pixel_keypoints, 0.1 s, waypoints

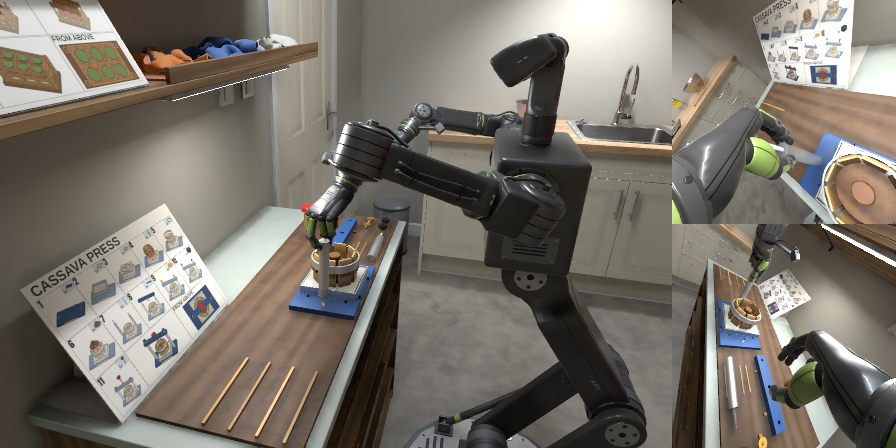R 155 -156 1484, -23 94 24, -75 -2 -66, 40, tips 15 19 124, 23 75 125, 7 75 125, -10 40 66, -21 40 59. L -32 42 1136, 0 92 40, 76 -26 60, 16, tips 15 -29 124, 24 -58 125, 6 -63 125, -10 -43 56, -22 -42 51. Base. Camera 699, 0 -91 -40

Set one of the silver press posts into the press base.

R559366500556425502541422498t500500500i500501500r500501499l500500499 L485455501490524497483528505t500487497i499505498m500508497r500500499l501501501 B500501499
